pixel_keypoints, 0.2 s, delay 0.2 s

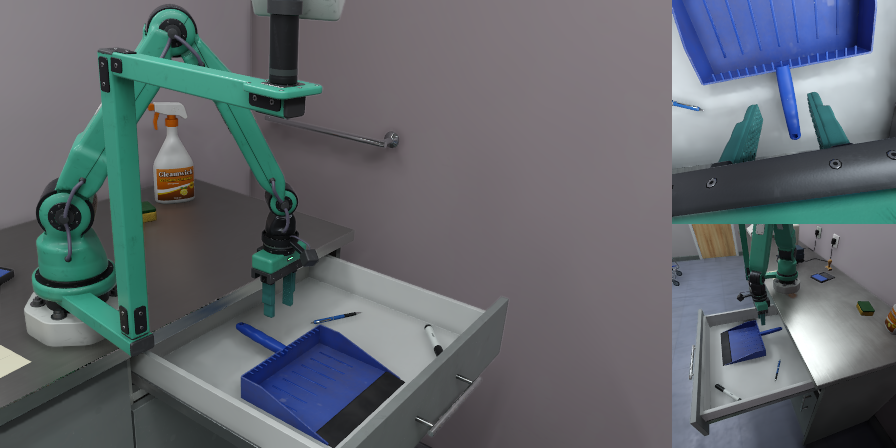R -112 157 1242, -5 93 38, -55 29 -78, 48. Camera 758, 5 -93 -38

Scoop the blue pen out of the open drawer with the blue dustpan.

R440565517450637515428657517
